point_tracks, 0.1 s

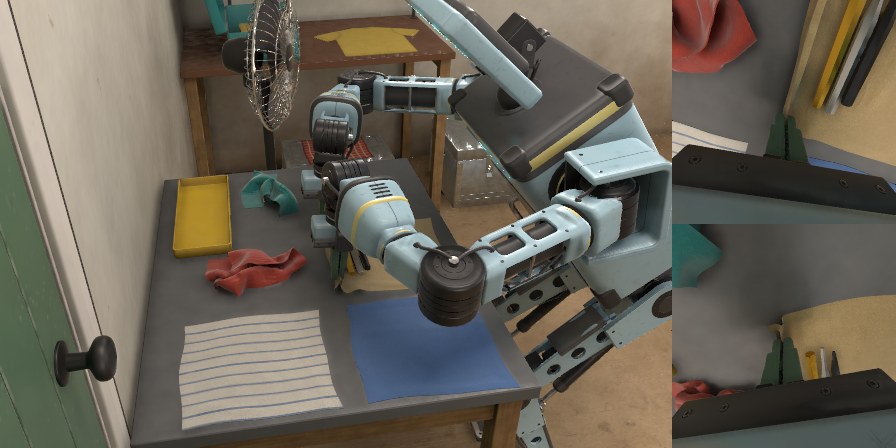R -24 -4 1445, -7 85 52, 98 -3 18, 2. L 3 96 1283, -7 86 50, 98 -3 18, 2. Base. Camera 1554, -2 -85 -53
0: (327.4, 173.3, 1.383)
1: (319.4, 221.3, 1.443)
2: (329.0, 220.9, 1.447)
10: (341.1, 219.1, 1.223)
11: (341.9, 271.2, 1.285)
12: (331.1, 271.6, 1.281)
base: (0.000, 0.000, 0.000)

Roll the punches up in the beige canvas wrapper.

0: (335.1, 168.6, 1.380)
1: (323.2, 216.6, 1.438)
2: (333.3, 216.8, 1.443)
10: (349.3, 213.7, 1.220)
11: (346.3, 266.4, 1.281)
12: (335.0, 266.3, 1.276)
